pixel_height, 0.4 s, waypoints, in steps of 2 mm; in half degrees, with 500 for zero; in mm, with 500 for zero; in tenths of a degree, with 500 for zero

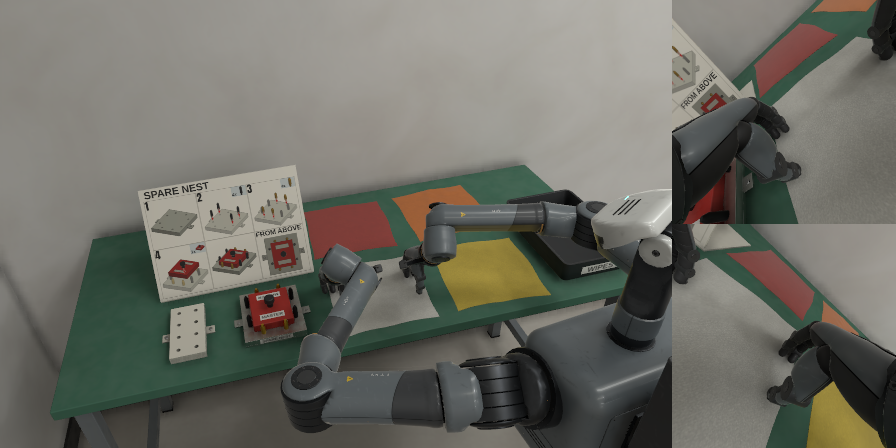R 158 942 1060, 0 100 1, -23 0 97, 52, tips 17 13 124, 27 81 125, 6 81 125, -16 81 121. L -42 941 1011, 0 100 -1, 24 -1 -97, 52, tips 17 -13 124, 27 -81 125, 6 -81 125, -16 -81 121. Base. Camera 1778, -3 58 82, 100 6 0

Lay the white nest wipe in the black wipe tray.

R414280417500500500494t500504500i500496500m500496500r500496500 L339296418500500500494t500496500i500504500m500504500r500504500 B500500500
